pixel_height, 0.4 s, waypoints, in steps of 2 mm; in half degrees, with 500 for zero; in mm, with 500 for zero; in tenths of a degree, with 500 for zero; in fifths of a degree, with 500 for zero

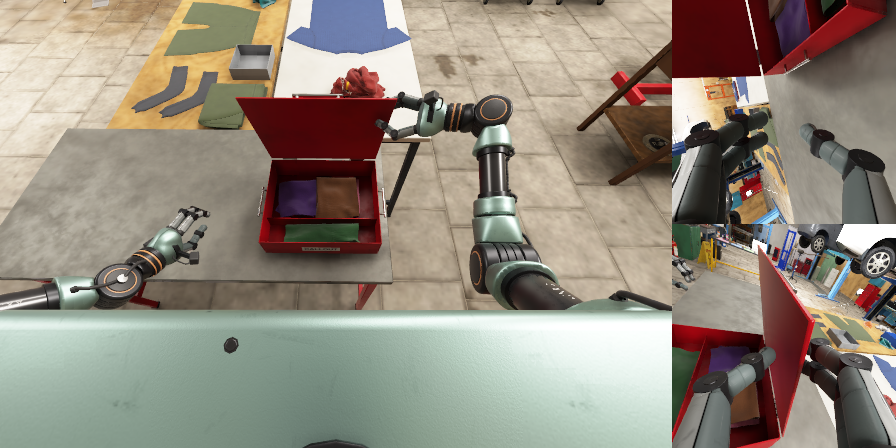R 118 434 520, -90 27 34, 22 -39 89, 15, tips 0 -17 146, 12 15 146, -12 15 146. L -354 581 300, 24 49 84, -25 86 -44, 32, tips 0 25 145, 12 -24 146, -12 -24 146. Base. Head 0 63. Camera 1637, 0 89 45, 100 0 0

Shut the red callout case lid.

R382132594514492494499t500500500i500499499m500500501 L200221528500500500501t500500500i500500500m500501500 B500500500 E500500
